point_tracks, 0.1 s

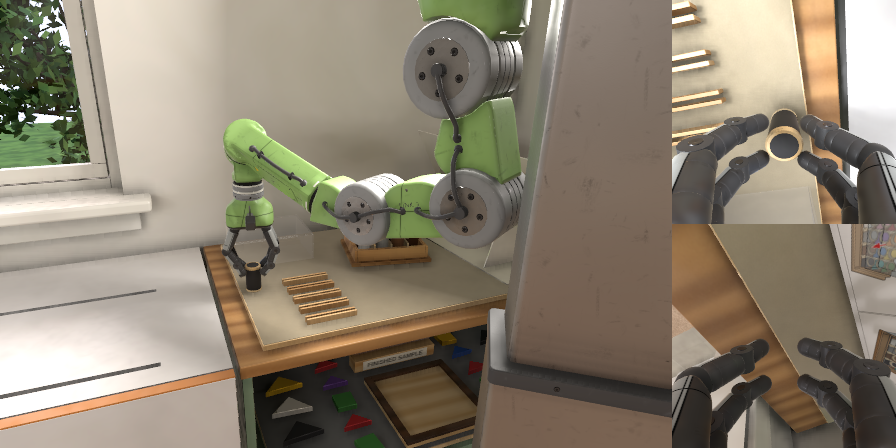R 572 -10 1216, -13 80 58, -99 -14 -3, 24, tips 18 -20 147, 18 20 147, -18 20 147, -18 -20 147. L -171 86 980, -1 94 35, -99 5 -16, 26, tips 19 21 147, 18 -21 147, -18 -21 147, -18 21 147. Base. Camera 494, 1 -94 -35
0: (579.7, 178.7, 1.145)
1: (567.5, 220.1, 1.216)
2: (550.9, 217.7, 1.215)
3: (0.018, -0.020, 0.147)
4: (0.018, 0.020, 0.147)
5: (-0.018, 0.020, 0.147)
6: (-0.018, -0.020, 0.147)
10: (248.5, 209.5, 0.938)
11: (240.5, 265.4, 0.976)
12: (263.2, 263.9, 0.984)
13: (0.019, 0.021, 0.147)
14: (0.018, -0.021, 0.147)
15: (-0.018, -0.021, 0.147)
16: (-0.018, 0.021, 0.147)
base: (0.000, 0.000, 0.000)

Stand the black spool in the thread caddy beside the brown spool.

0: (579.6, 178.7, 1.145)
1: (567.5, 220.1, 1.216)
2: (550.9, 217.7, 1.215)
3: (0.018, -0.020, 0.146)
10: (248.7, 209.7, 0.938)
11: (243.2, 265.5, 0.978)
12: (260.8, 264.3, 0.983)
13: (0.019, 0.016, 0.147)
14: (0.018, -0.015, 0.147)
15: (-0.018, -0.017, 0.147)
16: (-0.018, 0.017, 0.147)
